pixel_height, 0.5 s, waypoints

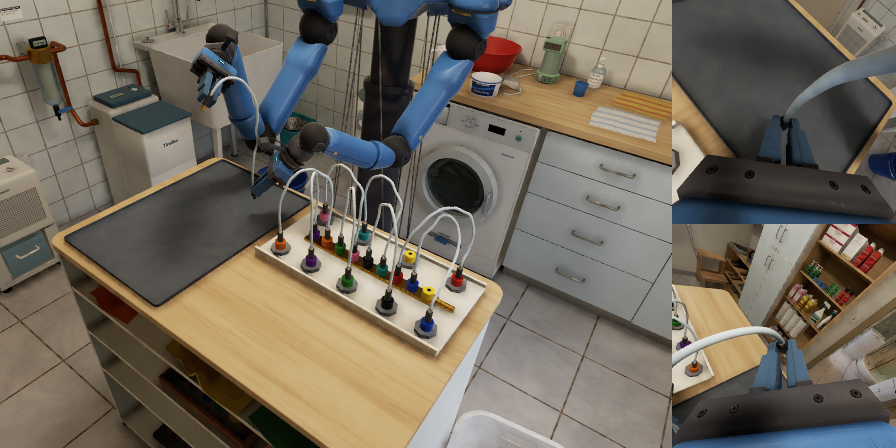R -267 441 1048, 1 30 -95, -73 -65 -21, 13. L -178 728 1125, -68 74 2, -5 -7 100, 13. Base. Camera 820, 3 60 80, 100 -5 0

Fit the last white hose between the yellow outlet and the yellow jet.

R263088408500472490487 L249169214513507492487 B500500500
